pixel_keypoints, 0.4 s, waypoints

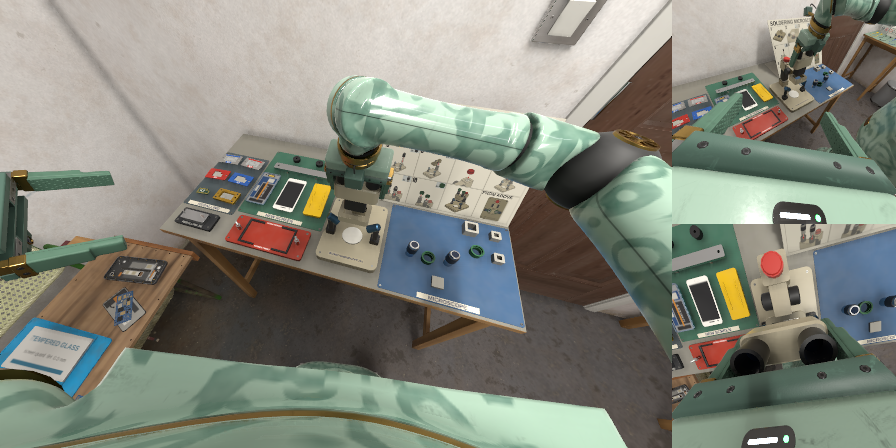R 47 -78 488, 7 32 94, 96 22 -15, 98. L -305 -20 297, 76 -22 61, 53 75 -40, 110. Base. Camera 1331, 0 -57 -82

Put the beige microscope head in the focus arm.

R521398509498440506545455507 L122508499 B500500500
